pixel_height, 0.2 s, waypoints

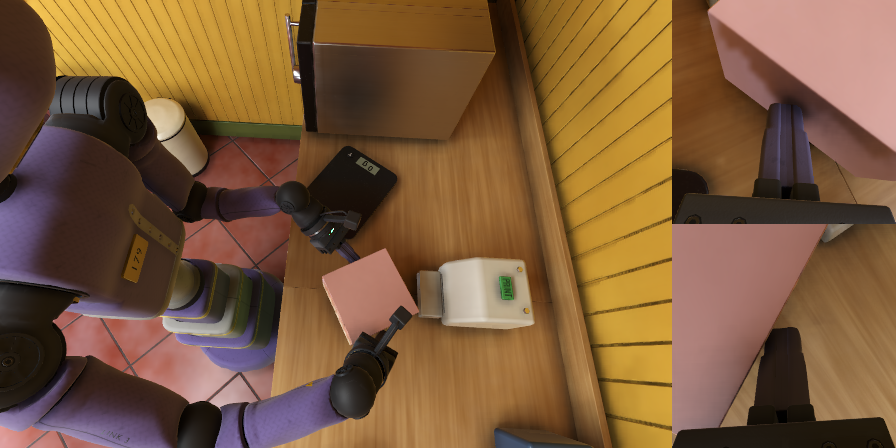R 99 654 35, 38 81 44, 85 -12 -51, 0. L 45 661 193, 66 58 -48, -55 -6 -83, 0. Camera 748, 1 93 38, 100 -2 0

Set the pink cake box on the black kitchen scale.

R379317103501498500501 L349242096499499500501
